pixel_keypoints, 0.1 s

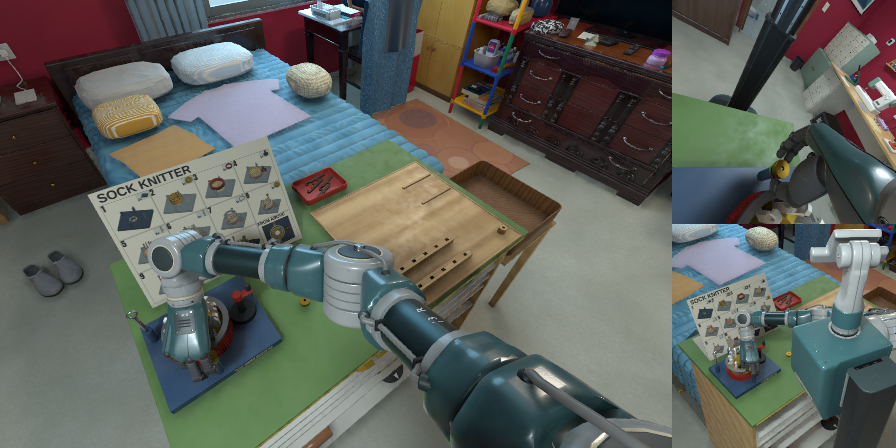R -243 256 643, -1 68 74, 14 73 -67, 30, tips 15 24 124, 23 69 126, 7 69 126, -10 40 65, -22 40 59. Base. Head -20 47. Camera 745, 0 -68 -73

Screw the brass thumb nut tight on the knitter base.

R356654501376674503373716497t499500500i500500500m500500500r500500501l500500500 B500500500
